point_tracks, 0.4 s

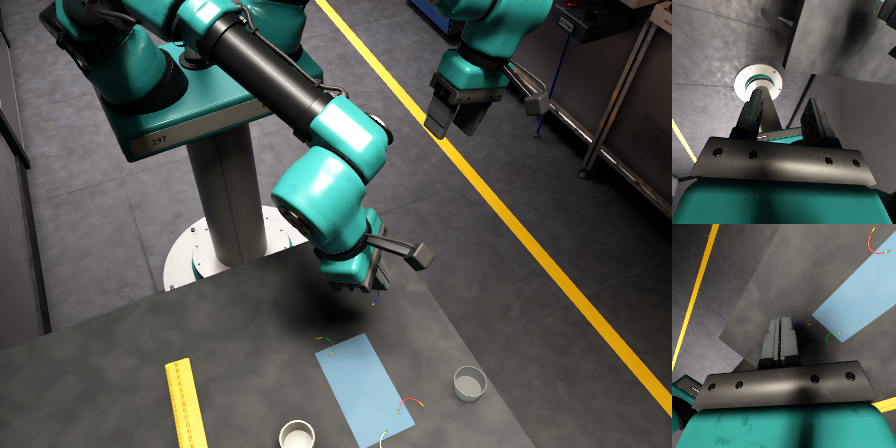R 53 75 783, 40 56 72, -27 83 -49, 1. L 166 -145 829, -26 73 63, -82 17 -54, 49. Camera 1607, 0 -65 -76
0: (339.3, 229.1, 0.696)
1: (375.4, 271.5, 0.788)
2: (371.8, 284.7, 0.778)
10: (485.7, 46.1, 0.753)
11: (432.6, 124.7, 0.810)
12: (466.7, 121.0, 0.847)

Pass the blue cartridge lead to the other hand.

0: (306.7, 235.4, 0.690)
1: (358.1, 258.5, 0.786)
2: (363.1, 271.4, 0.773)
10: (486.0, 102.6, 0.734)
11: (421.5, 175.0, 0.770)
12: (447.2, 178.0, 0.811)
